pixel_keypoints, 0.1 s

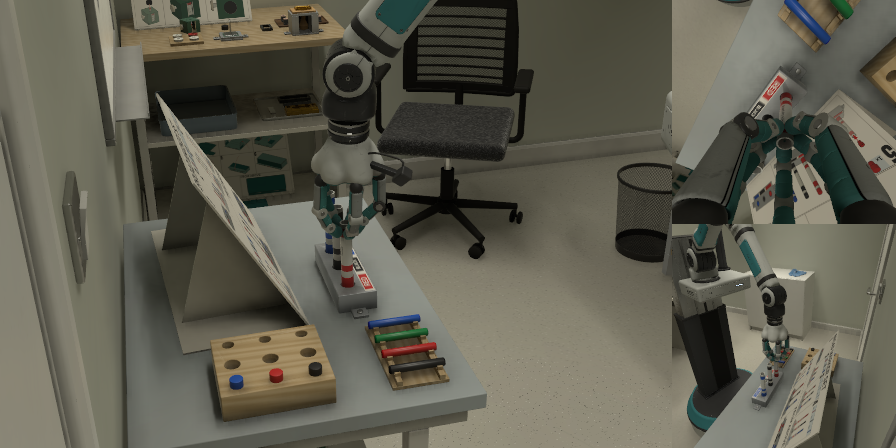R 16 2 1309, -1 86 51, -100 -4 4, 13, tips 0 -14 146, 15 -5 146, 9 13 147, -8 11 147, -12 -4 147. Base. Camera 714, -3 -90 -44

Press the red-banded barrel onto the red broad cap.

R511397501522503501497502501t500499500i500499500m501500500r500501501l499500500 B500500500
